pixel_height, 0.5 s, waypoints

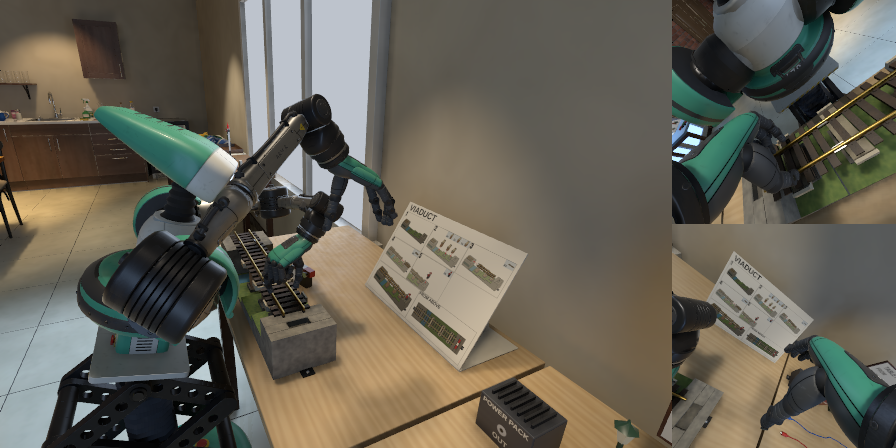R 42 238 666, 0 100 0, 90 0 43, 96, tips 15 -12 123, 21 106 124, 4 106 125, -13 107 122, -28 104 102. L -119 456 796, -1 100 -1, 91 1 41, 31, tips 15 -16 124, 15 -79 125, 6 -43 73, -9 -40 62, -21 -39 56. Base. Camera 594, 1 35 94, 100 -2 0

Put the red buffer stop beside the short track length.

R354220356 L283285137500500500508t500505500i500495500m500500501r500500504l500500503 B500500500
